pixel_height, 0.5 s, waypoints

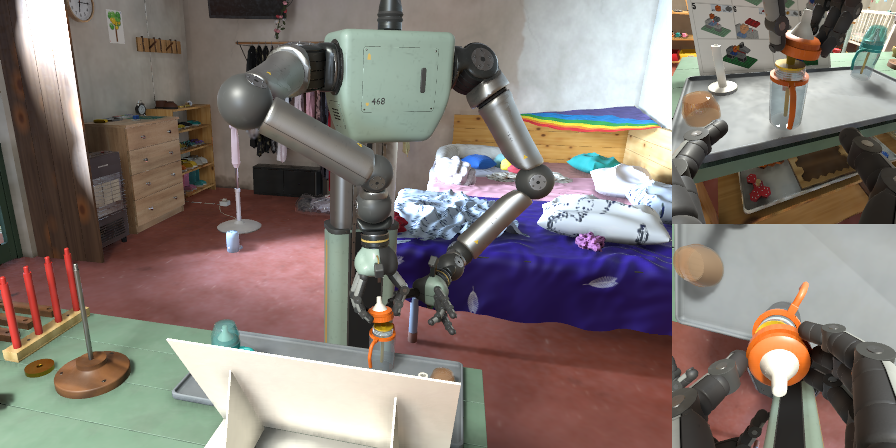R 97 500 947, 7 99 -11, -100 6 -7, 53, tips 0 -39 145, 23 21 147, 0 31 147, -23 23 147. L 186 556 1040, -56 18 -81, -82 0 57, 97, tips 0 58 145, 23 -102 129, 0 -57 147, -23 -101 131. Base. Camera 645, 0 31 95, 100 -1 0

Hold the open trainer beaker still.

R381312137499493500486t500512499i500495498m500494499r500492498 L409312088500500500501t500501500i500500500m500500500r500499499 B500501500
